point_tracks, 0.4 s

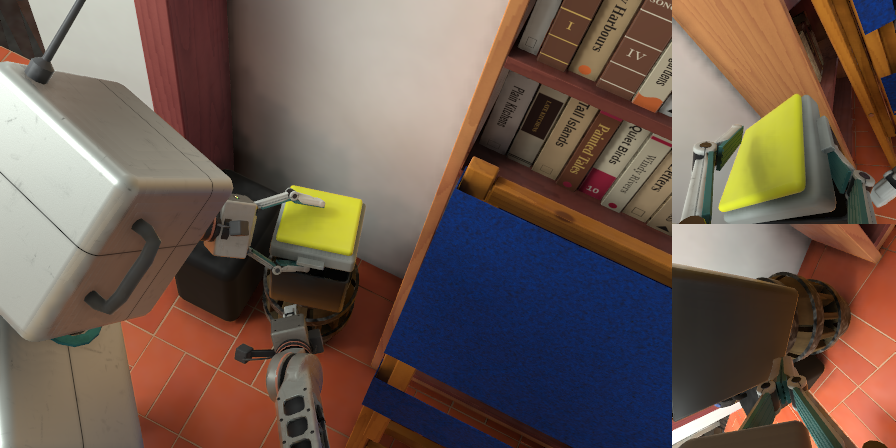R -84 170 1618, -7 -30 95, 21 93 31, 0. L -48 19 1507, 88 11 46, -23 95 20, 107. Camera 1832, 8 -46 -88
0: (292.1, 339.8, 1.504)
1: (289.7, 307.8, 1.615)
2: (292.0, 317.2, 1.622)
10: (245.1, 226.1, 1.451)
11: (300.0, 267.3, 1.520)
12: (316.1, 199.4, 1.494)

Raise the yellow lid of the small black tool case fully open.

0: (291.9, 339.9, 1.505)
1: (289.4, 307.8, 1.616)
2: (291.8, 317.5, 1.622)
10: (248.3, 243.5, 1.432)
11: (299.9, 261.2, 1.527)
12: (311.5, 209.4, 1.484)
